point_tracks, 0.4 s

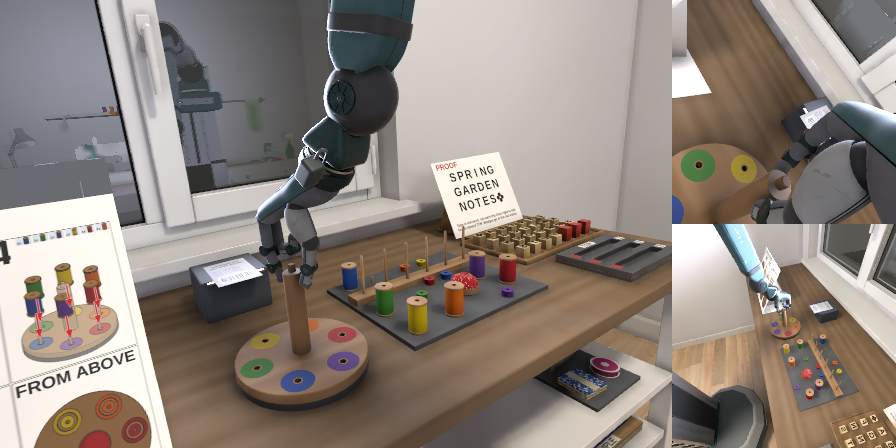R -57 65 510, 9 96 25, -81 -8 58, 17, tips 17 24 124, 16 66 125, 7 45 70. Base. Camera 323, -9 -96 -26
0: (279.5, 181.4, 0.479)
1: (301.9, 275.5, 0.499)
2: (280.8, 271.2, 0.521)
3: (0.017, 0.024, 0.124)
4: (0.016, 0.066, 0.125)
5: (0.007, 0.045, 0.070)
base: (0.000, 0.000, 0.000)

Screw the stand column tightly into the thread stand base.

0: (279.9, 181.2, 0.480)
1: (298.4, 274.5, 0.504)
2: (284.7, 271.7, 0.518)
3: (0.002, 0.034, 0.124)
4: (0.031, 0.058, 0.125)
5: (0.007, 0.045, 0.069)
